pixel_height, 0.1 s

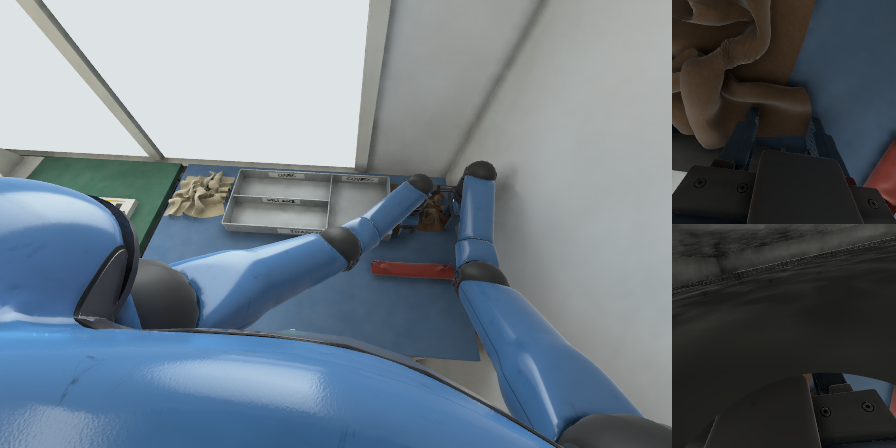R 388 744 464, 1 100 0, -8 0 -100, 50. L 231 776 448, 0 100 0, -7 0 -100, 54. Base. Camera 791, 0 86 51, 100 0 0

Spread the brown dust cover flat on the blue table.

R447218047500500500500 L400226014 B500500500
